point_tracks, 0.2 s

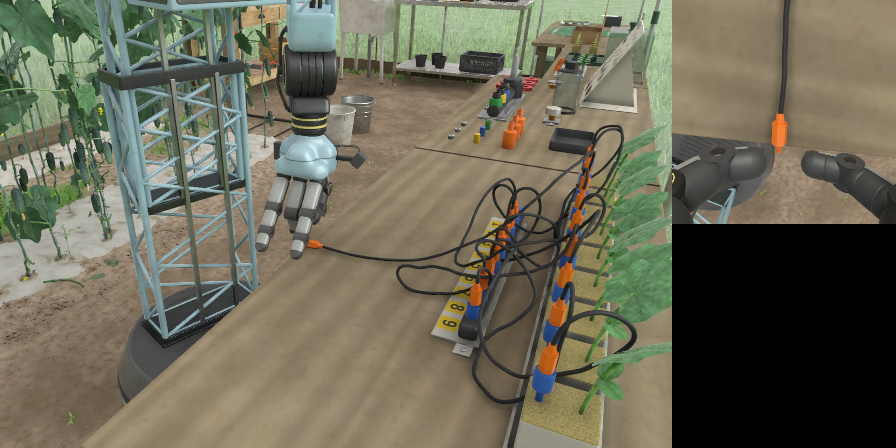R -50 4 983, -3 91 40, -35 37 -86, 27, tips 0 -26 158, 30 122 160, 0 24 160, -30 125 157. Base. Camera 495, 1 -89 -45
0: (307.9, 162.2, 0.935)
1: (312.4, 220.6, 1.004)
2: (302.4, 230.1, 0.963)
3: (0.000, -0.026, 0.158)
4: (0.030, 0.122, 0.160)
5: (0.000, 0.024, 0.160)
6: (-0.030, 0.125, 0.157)
base: (0.000, 0.000, 0.000)

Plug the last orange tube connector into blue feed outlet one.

0: (310.9, 171.3, 0.941)
1: (315.3, 228.3, 1.010)
2: (305.3, 238.4, 0.969)
3: (0.000, -0.027, 0.158)
4: (0.030, 0.126, 0.156)
5: (0.000, 0.025, 0.160)
